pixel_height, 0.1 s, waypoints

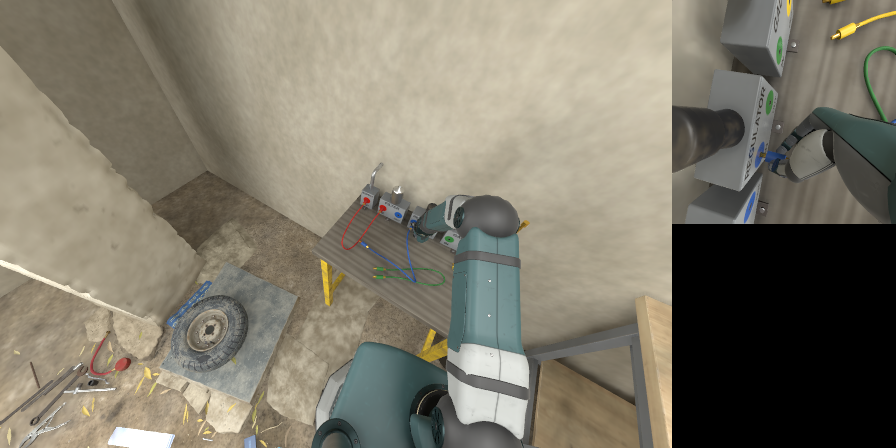R 345 802 605, -19 52 83, 40 81 -42, 3, tips 16 34 124, 16 58 125, 6 45 63. Base. Camera 856, 0 79 61, 100 0 0

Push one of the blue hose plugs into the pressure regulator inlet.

R413225055500500500497t507529488i506472487m500499501 B500501500
